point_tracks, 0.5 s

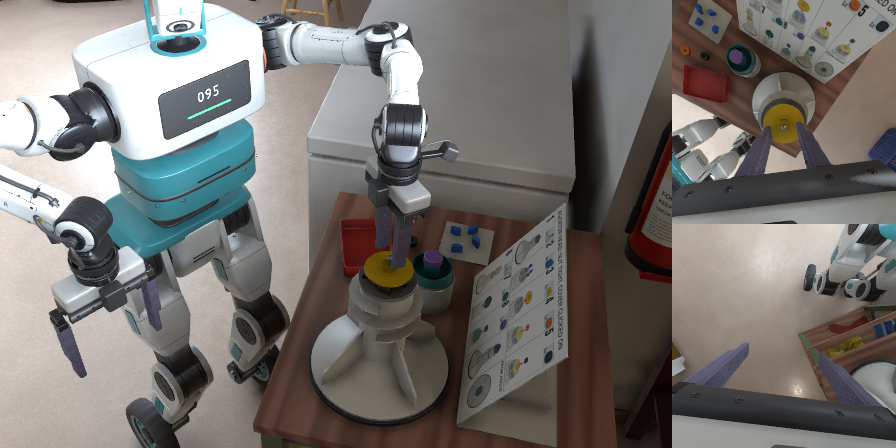R -354 195 1137, -2 75 66, 71 -45 54, 128. L 94 47 1213, -2 75 66, 44 60 -67, 45. Base. Camera 1881, 2 -75 -66
0: (102.8, 292.2, 1.059)
1: (75.6, 368.6, 1.098)
2: (156.1, 319.4, 1.177)
10: (394.9, 196.1, 1.134)
11: (398.9, 262.0, 1.191)
12: (380.5, 238.6, 1.235)
base: (0.000, 0.000, 0.000)

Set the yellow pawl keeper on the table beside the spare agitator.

10: (394.0, 209.2, 1.153)
11: (398.1, 273.5, 1.210)
12: (379.9, 249.9, 1.254)
